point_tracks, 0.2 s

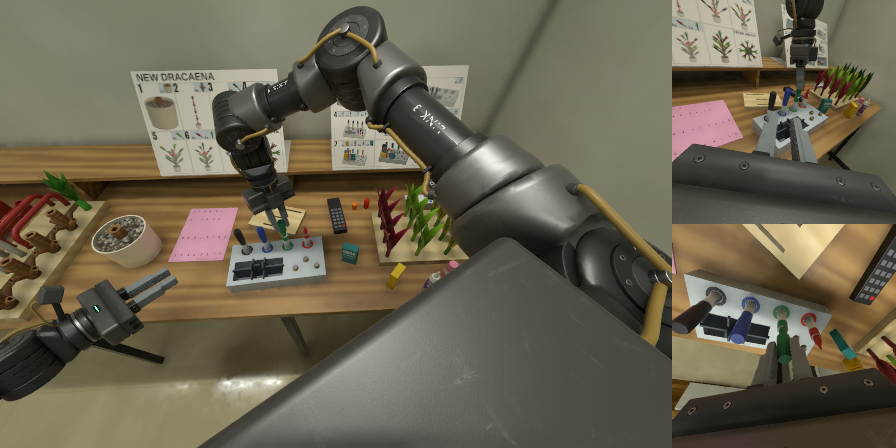R -148 0 641, 15 76 63, 80 -47 38, 18. L -353 113 498, 60 -48 64, 79 48 -38, 19. Base. Head -32 52. Camera 658, 0 -62 -79
0: (264.6, 184.4, 0.565)
1: (273.5, 226.4, 0.634)
2: (286.1, 219.7, 0.648)
10: (93.6, 320.1, 0.421)
11: (170.4, 282.7, 0.491)
12: (160.6, 272.2, 0.505)
base: (0.000, 0.000, 0.000)
head: (-0.558, 0.907)

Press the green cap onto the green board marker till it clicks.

0: (265.8, 188.3, 0.575)
1: (277.3, 227.6, 0.647)
2: (283.9, 224.0, 0.655)
10: (93.5, 320.1, 0.421)
11: (170.3, 282.7, 0.491)
12: (160.6, 272.2, 0.505)
